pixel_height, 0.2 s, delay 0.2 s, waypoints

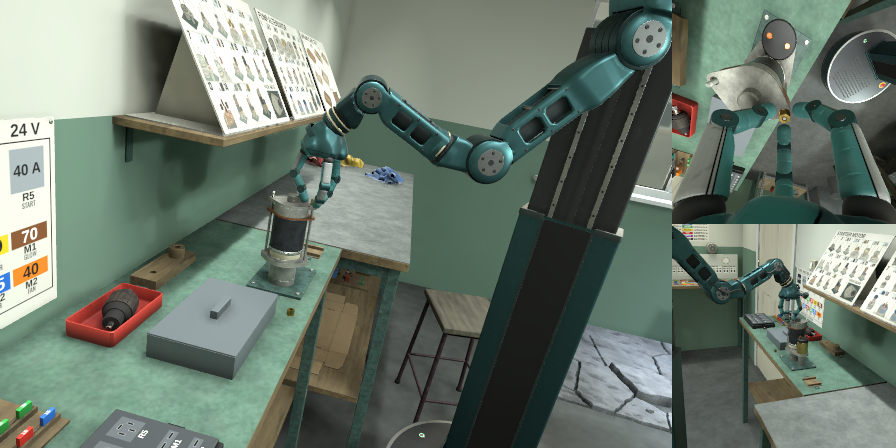R -2 246 915, -3 100 1, 97 3 -23, 24, tips 0 -20 153, 18 10 152, -18 10 153. Base. Camera 462, 6 31 95, 98 -18 0

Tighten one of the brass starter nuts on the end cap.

R313197215500495500501t500500499i500500500m500500500 B500500500
